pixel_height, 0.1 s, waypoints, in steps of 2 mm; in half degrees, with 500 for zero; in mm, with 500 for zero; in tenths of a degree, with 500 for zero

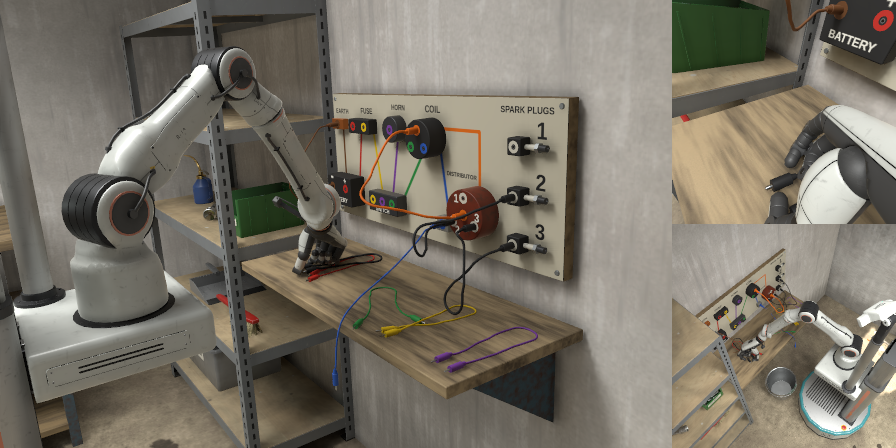R -123 557 1603, -38 91 17, 41 0 91, 22, tips 24 36 154, 24 97 156, 9 62 105, -14 57 94, -30 55 85. Base. Camera 1315, -2 26 97, 100 7 0

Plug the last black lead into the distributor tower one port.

R304269379500500500501t500500500i500500500m500499499r500500500l501499499 B500500500
